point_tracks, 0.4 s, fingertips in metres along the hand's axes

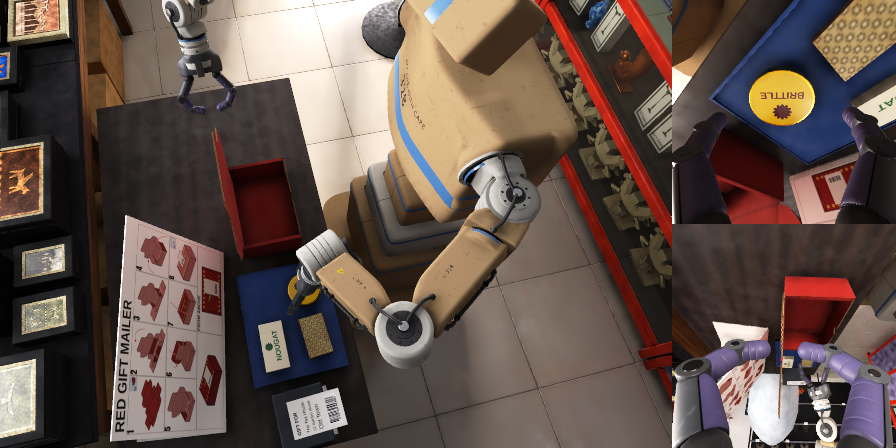R -288 -258 1148, 7 77 63, 97 -20 12, 24, tips 0 -20 130, 0 20 130. L -74 146 1163, -20 32 93, -45 81 -37, 118, tips 0 68 146, 0 -67 147. Base. Camera 1191, 4 -39 -92
0: (198.3, 61.4, 1.072)
1: (201.7, 113.5, 1.145)
2: (220.7, 110.3, 1.151)
3 thumb: (0.000, -0.020, 0.130)
4 index: (0.000, 0.020, 0.130)
10: (311.8, 273.6, 1.052)
11: (289.6, 310.6, 1.138)
12: (317.1, 260.3, 1.189)
13 thumb: (0.000, 0.068, 0.146)
14 index: (0.000, -0.067, 0.147)
base: (0.000, 0.000, 0.000)

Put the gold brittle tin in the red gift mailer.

0: (198.3, 61.4, 1.072)
1: (201.7, 113.4, 1.145)
2: (220.7, 110.2, 1.151)
3 thumb: (0.000, -0.021, 0.130)
4 index: (0.000, 0.021, 0.130)
10: (311.5, 275.9, 1.070)
11: (291.0, 309.7, 1.158)
12: (315.7, 264.6, 1.205)
13 thumb: (0.000, 0.063, 0.146)
14 index: (0.000, -0.058, 0.147)
